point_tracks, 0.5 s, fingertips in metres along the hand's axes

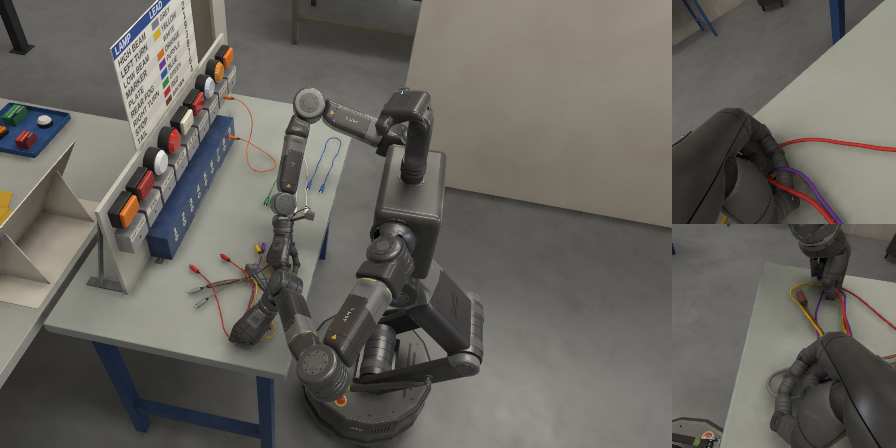R -126 158 1607, 34 77 54, -44 64 -63, 0, tips 18 39 107, 19 51 108, 7 44 63, -10 42 57, -22 41 51. L -267 307 1472, -33 50 80, 57 -57 59, 0, tips 19 -38 104, 20 -50 105, 6 -45 62, -10 -43 56, -22 -42 51. Base. Camera 1299, 8 -68 -73
0: (277.9, 245.4, 1.542)
1: (295.2, 272.6, 1.613)
2: (292.0, 277.2, 1.600)
3 thumb: (0.018, 0.039, 0.107)
4 index: (0.019, 0.051, 0.108)
5 middle: (0.007, 0.044, 0.063)
6 ring: (-0.010, 0.042, 0.057)
7 little: (-0.022, 0.041, 0.051)
10: (247.6, 318.2, 1.375)
11: (241.6, 331.0, 1.477)
12: (236.7, 336.0, 1.466)
13 thumb: (0.019, -0.038, 0.104)
14 index: (0.020, -0.050, 0.105)
15 middle: (0.006, -0.045, 0.062)
16 ring: (-0.010, -0.043, 0.056)
17 little: (-0.022, -0.042, 0.051)
base: (0.000, 0.000, 0.000)

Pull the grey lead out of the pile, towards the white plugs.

0: (294.1, 225.5, 1.573)
1: (310.6, 252.0, 1.648)
2: (308.0, 256.5, 1.634)
3 thumb: (0.020, 0.058, 0.094)
4 index: (0.023, 0.033, 0.094)
5 middle: (0.007, 0.045, 0.062)
6 ring: (-0.011, 0.043, 0.055)
7 little: (-0.022, 0.042, 0.050)
10: (247.5, 319.2, 1.377)
11: (241.7, 332.0, 1.479)
12: (236.8, 337.0, 1.468)
13 thumb: (0.021, -0.060, 0.091)
14 index: (0.024, -0.031, 0.091)
15 middle: (0.006, -0.045, 0.063)
